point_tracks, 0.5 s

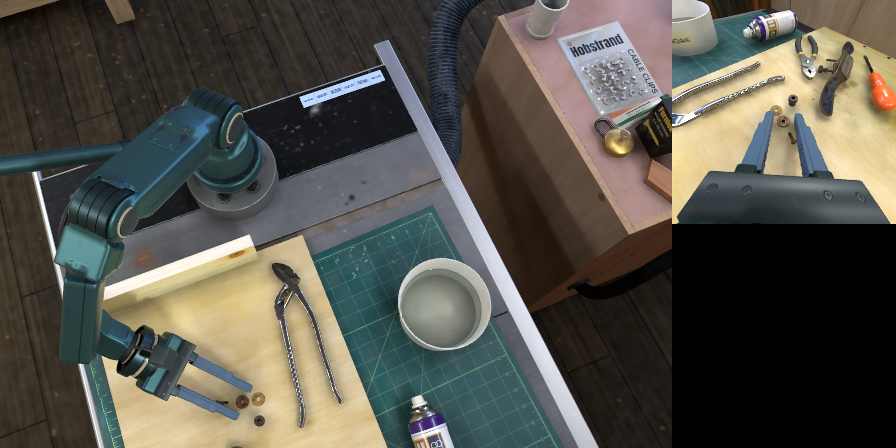R -144 253 859, 75 52 42, -41 85 -32, 30. Camera 922, 0 -35 -94
0: (163.4, 363.5, 0.808)
1: (243.5, 381.9, 0.867)
2: (227.4, 414.7, 0.851)

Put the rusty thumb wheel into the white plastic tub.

0: (165.0, 364.5, 0.811)
1: (244.8, 382.8, 0.869)
2: (228.7, 415.5, 0.853)
